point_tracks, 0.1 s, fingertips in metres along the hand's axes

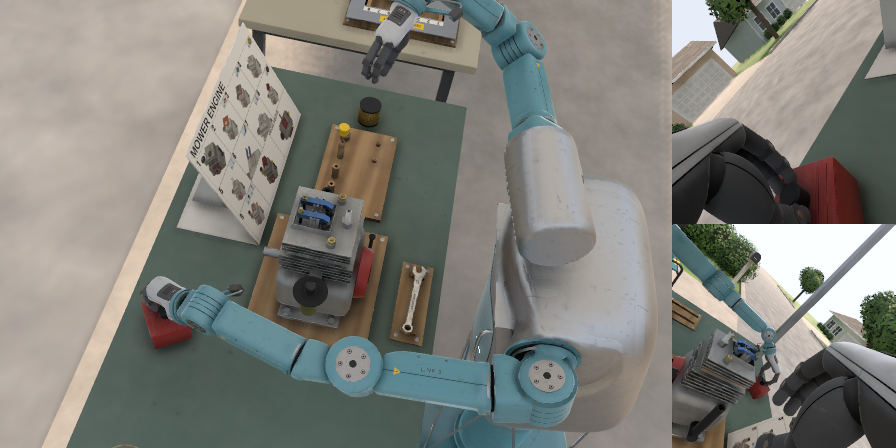R 88 -306 1517, -29 75 59, -53 39 -76, 31, tips 15 24 124, 21 70 125, 4 70 125. L -339 170 1491, -22 48 85, 77 62 -15, 23, tips 15 -28 125, 21 -67 126, 4 -66 125. Base. Camera 2169, 9 -58 -81
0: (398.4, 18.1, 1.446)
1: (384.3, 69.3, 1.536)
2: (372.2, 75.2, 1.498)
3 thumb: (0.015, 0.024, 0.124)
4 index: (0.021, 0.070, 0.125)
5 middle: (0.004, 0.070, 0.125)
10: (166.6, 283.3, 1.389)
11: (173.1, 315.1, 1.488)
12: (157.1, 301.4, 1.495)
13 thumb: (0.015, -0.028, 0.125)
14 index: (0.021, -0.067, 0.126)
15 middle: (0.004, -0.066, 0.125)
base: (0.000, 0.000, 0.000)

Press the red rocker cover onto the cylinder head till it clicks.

0: (397.8, 18.1, 1.446)
1: (383.8, 69.4, 1.536)
2: (371.7, 75.2, 1.498)
3 thumb: (0.015, 0.023, 0.124)
10: (166.6, 284.4, 1.393)
11: (169.6, 313.1, 1.493)
12: (160.2, 305.1, 1.497)
13 thumb: (0.016, -0.043, 0.121)
14 index: (0.021, -0.057, 0.124)
15 middle: (0.004, -0.062, 0.124)
